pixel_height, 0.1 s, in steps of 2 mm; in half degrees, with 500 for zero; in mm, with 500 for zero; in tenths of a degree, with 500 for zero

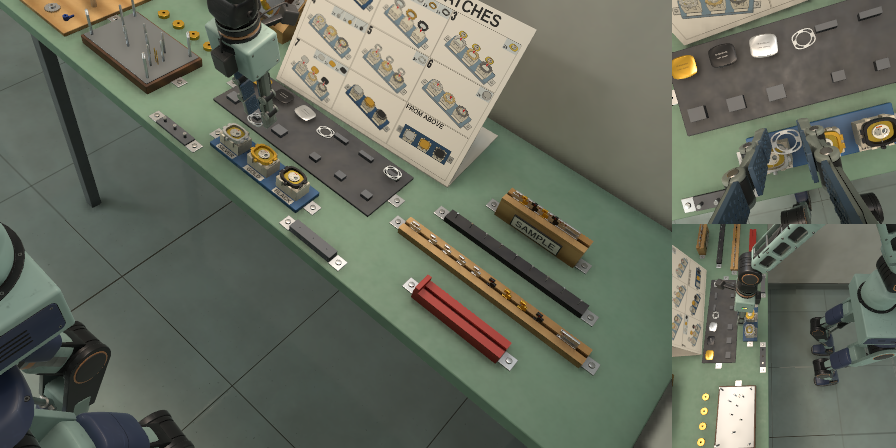R -57 699 795, 15 97 17, 74 0 -67, 32. Base. Camera 1616, 8 78 62, 99 -11 0

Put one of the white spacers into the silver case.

R241110454500500501497 B500500500
